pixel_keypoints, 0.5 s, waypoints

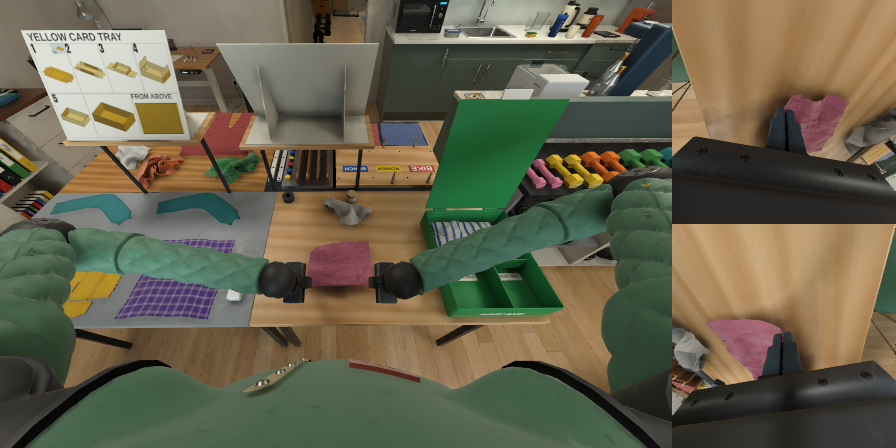R 125 197 733, -17 30 94, 0 95 -31, 2. L -97 197 733, 21 30 93, 1 -95 31, 2. Base. Head 0 52. Camera 763, 0 -61 -79

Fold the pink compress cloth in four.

R551583499537584497537590501 L455583499470580501469595496 B500500500 E500499
